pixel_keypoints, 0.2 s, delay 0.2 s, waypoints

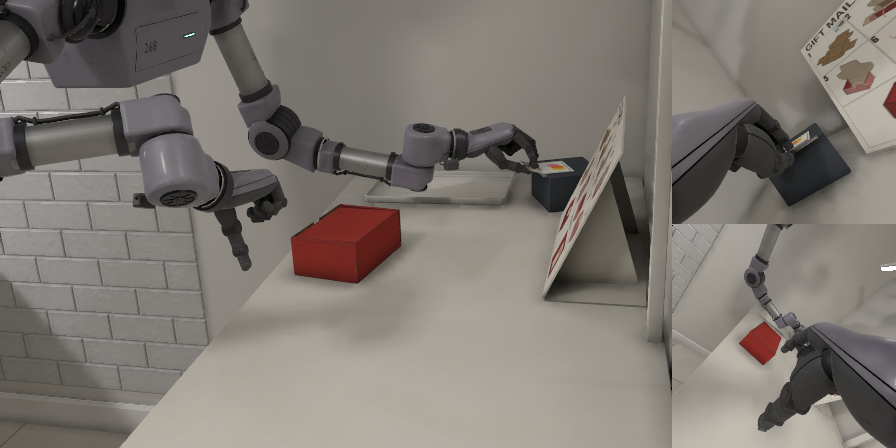R -109 15 1220, 34 74 58, 31 -67 68, 64, tips 15 -7 125, 25 100 126, 5 43 74, -11 40 66, -27 38 59. L 387 -117 1733, 76 59 27, -64 74 21, 0, tips 15 -40 123, 21 -55 125, 5 -55 125, -11 -40 61, -27 -38 56. Base. Camera 588, -8 -94 -34

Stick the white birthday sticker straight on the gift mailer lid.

R387415500412542501431487499t501500500i500499500m500500500r500500500l500500500 L641346497679407497687396497t501490497i500506498m500506497r500498496l500498497 B500500500
